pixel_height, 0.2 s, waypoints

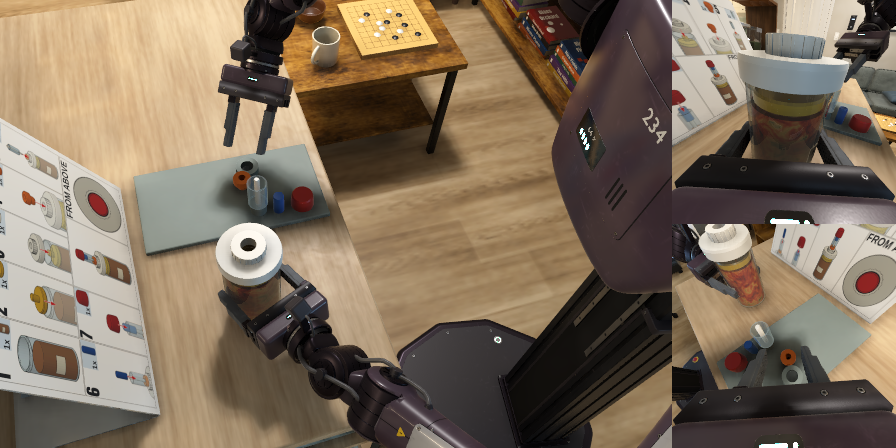R -105 779 686, -18 72 -67, -96 2 28, 48. L -78 825 447, -63 21 75, 76 0 65, 85. Base. Camera 884, 5 83 56, 100 -6 0

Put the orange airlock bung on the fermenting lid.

R245149084500497503500 L251280059500500500491 B500500500
